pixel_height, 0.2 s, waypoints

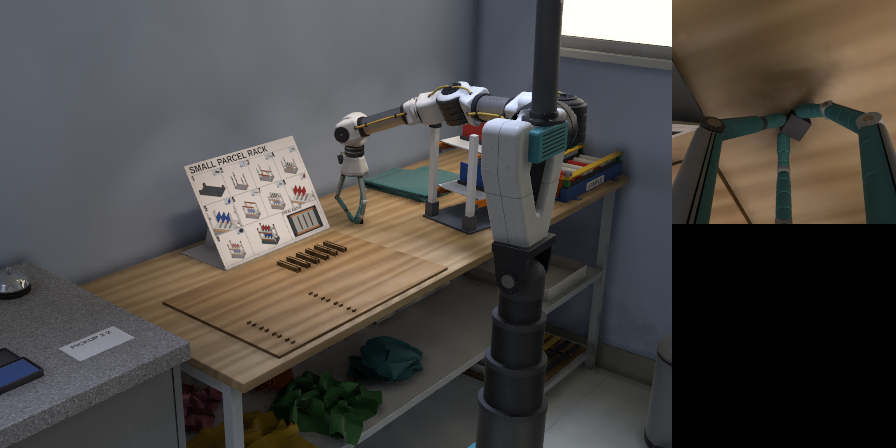R 52 931 2492, 0 100 0, 100 0 0, 16, tips 0 -3 199, 19 10 199, -17 9 200. Base. Camera 945, 0 36 93, 100 0 0

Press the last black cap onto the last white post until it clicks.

R353216017500500500485t500506498i491496498m509496497
